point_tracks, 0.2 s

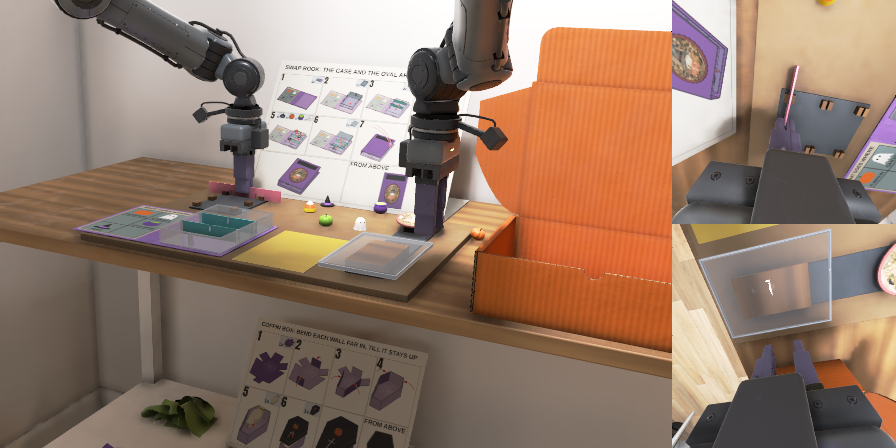R 132 -2 1068, -3 96 28, 41 -24 88, 28. L -178 -74 1457, -3 96 27, -41 24 -88, 1. Base. Camera 376, 3 -96 -28
0: (433.8, 138.0, 1.035)
1: (422.9, 225.9, 1.047)
2: (433.2, 217.7, 1.089)
10: (243.1, 123.1, 1.424)
11: (240.2, 185.9, 1.447)
12: (245.9, 183.8, 1.466)
base: (0.000, 0.000, 0.000)

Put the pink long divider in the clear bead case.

0: (433.9, 137.9, 1.035)
1: (423.0, 225.7, 1.047)
2: (433.3, 217.6, 1.089)
10: (243.0, 120.0, 1.422)
11: (240.3, 182.9, 1.446)
12: (245.7, 180.9, 1.464)
